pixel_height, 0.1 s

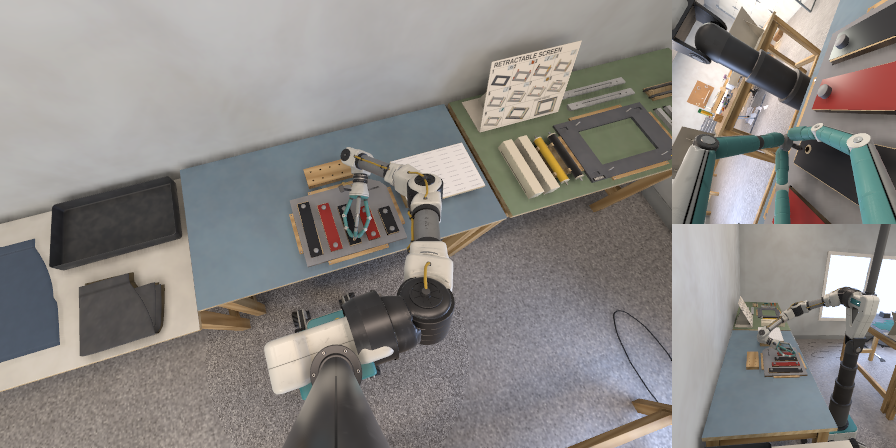R 72 1079 369, -9 32 -94, 3 95 32, 9, tips 0 -6 196, 12 5 198, -13 5 198. Base. Camera 1140, 0 93 36, 100 0 0

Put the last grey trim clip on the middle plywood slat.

R354234055500499497491t500506498i477494491m522494492 B500500500
